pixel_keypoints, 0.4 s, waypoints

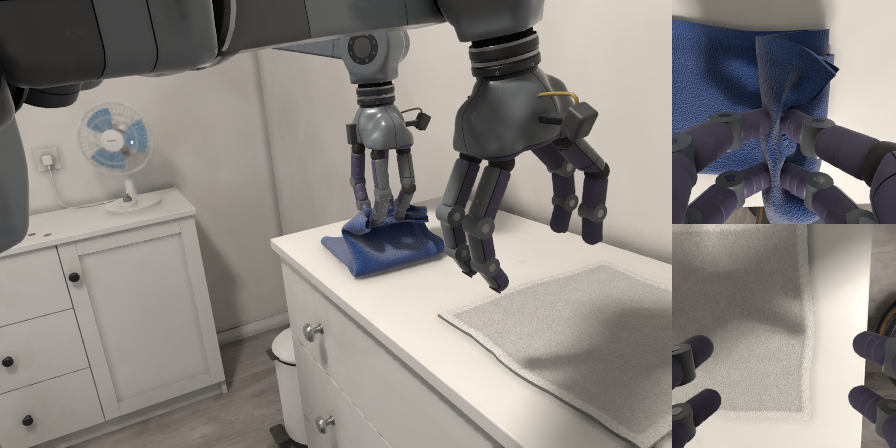R 198 22 556, 25 90 37, -89 36 -28, 99, tips 22 -59 176, 22 59 176, -22 59 176, -22 -59 176. L 82 -19 905, 10 94 32, 38 25 -89, 3, tips 22 6 176, 22 -17 176, -22 -16 176, -22 4 176. Camera 1313, -10 -94 -31

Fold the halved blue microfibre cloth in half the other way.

R677363499738498500643566498t500500500i500500500m500500500r500500500 L535403546543506547539502542t500475486i500537480m500535481r500465478
